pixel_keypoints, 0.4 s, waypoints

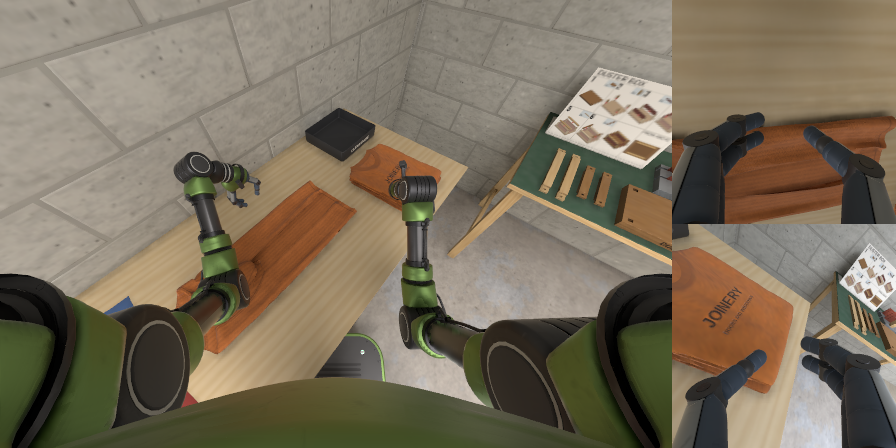R 278 -140 792, 57 -25 78, 80 -5 -60, 38, tips 0 -28 146, 12 27 147, -12 27 147. L -319 -100 828, 7 42 90, 74 -63 24, 43, tips 0 30 146, 12 -29 146, -12 -30 147. Base. Head 0 58. Camera 761, 0 -53 -85

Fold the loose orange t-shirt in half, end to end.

R559441524561429519576414505t500499500i500501500m500500500 L407422532426447525415459527t500499500i500501500m500500500 B500500500
